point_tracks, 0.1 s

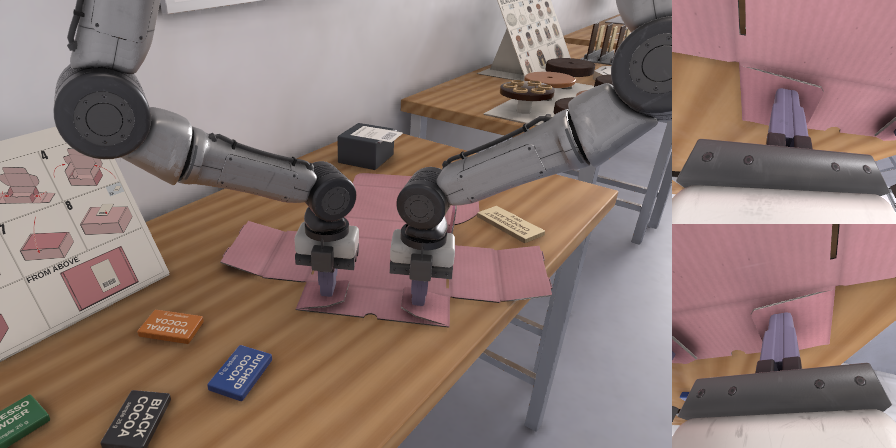R 135 112 862, 1 87 50, 98 8 -17, 0. L -13 100 888, 1 87 49, 98 8 -17, 0. Base. Camera 1351, -1 -87 -49
0: (423.1, 228.0, 0.803)
1: (411.9, 291.2, 0.864)
2: (424.4, 292.5, 0.861)
10: (325.8, 220.5, 0.829)
11: (333.1, 283.7, 0.886)
12: (321.4, 282.5, 0.890)
base: (0.000, 0.000, 0.000)

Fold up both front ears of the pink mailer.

0: (423.3, 228.3, 0.804)
1: (412.0, 291.4, 0.865)
2: (424.4, 292.7, 0.861)
10: (325.7, 220.5, 0.829)
11: (333.4, 283.7, 0.886)
12: (321.0, 282.5, 0.890)
